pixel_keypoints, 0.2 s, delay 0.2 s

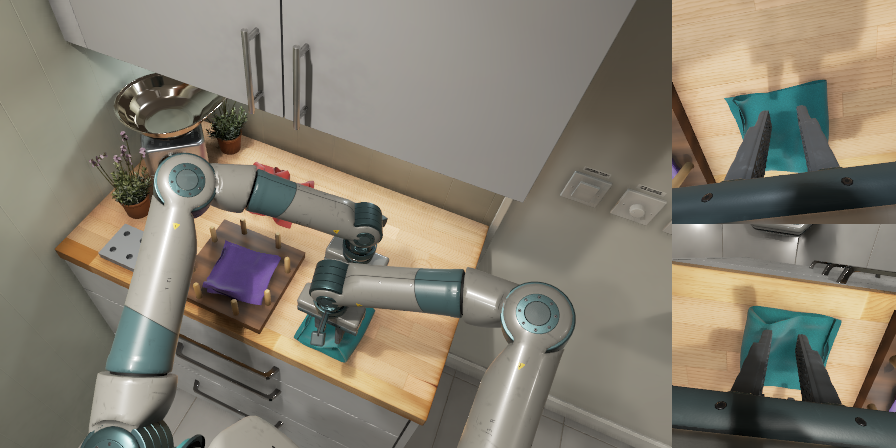R -12 242 1105, -2 53 85, -90 -37 21, 30. L 30 168 1165, -10 64 76, 90 38 -21, 33. Base. Camera 1092, 6 -61 -79

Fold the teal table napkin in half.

R518653503526689503505673503 L541582502544632502523618503 B500500500
